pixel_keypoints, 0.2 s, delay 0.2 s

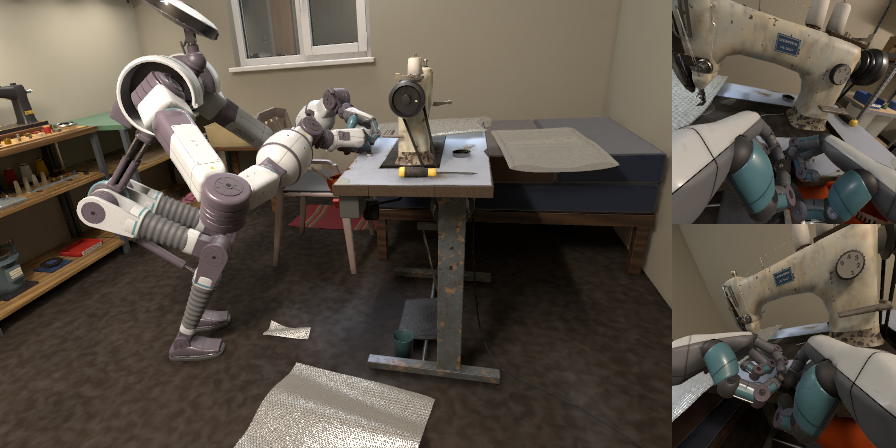R 85 -263 1567, 32 28 91, 95 -15 -29, 3, tips 24 41 134, 26 75 135, 9 54 93. L 93 -282 1561, -9 93 -37, -98 -2 19, 7, tips 24 -39 133, 27 -77 134, 9 -55 79. Base. Camera 1132, -8 -92 -39

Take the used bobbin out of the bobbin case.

R515366498522390497527388499t500500500i500500500m500500499 L529339498525381498529381499t502491497i502509495m500500500 B500500500
